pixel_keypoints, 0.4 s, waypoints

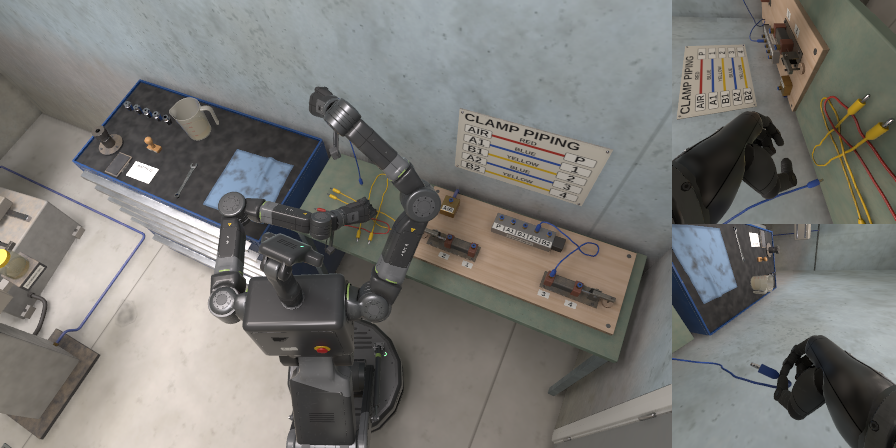R -8 -341 1391, 38 -36 85, -92 -25 30, 0, tips 19 39 107, 20 52 109, 7 45 62, -10 44 56, -22 42 51. L 91 -60 1702, 18 -42 89, -98 -2 19, 11, tips 17 -29 106, 18 -65 107, 6 -44 74, -10 -40 66, -22 -40 59. Base. Camera 1594, -16 -46 -87

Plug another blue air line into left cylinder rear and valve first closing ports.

R479331500500322499492320501t500511493i501489492m500499499r500499499l500500500 L520494500521473499528473501t500500500i500500500m500500500r500500500l500500500 B500500500
